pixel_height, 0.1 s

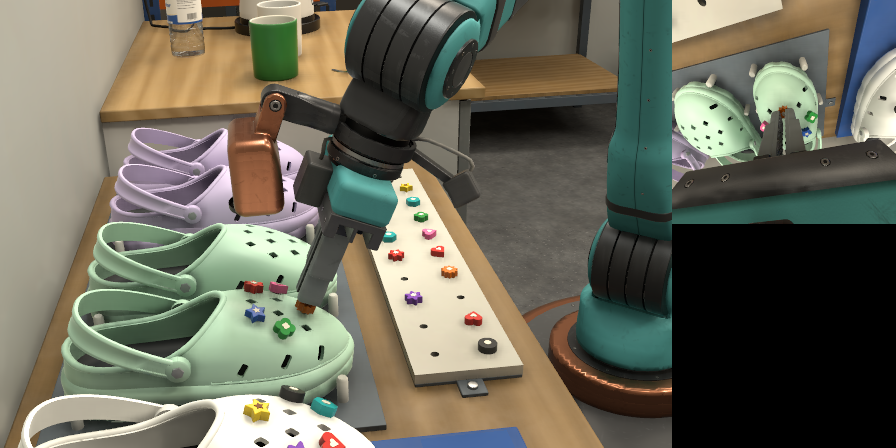R -32 351 643, -38 92 -1, 10 3 -99, 6. Camera 446, -1 41 91, 100 3 0

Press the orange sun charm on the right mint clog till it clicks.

R311289091500500500502
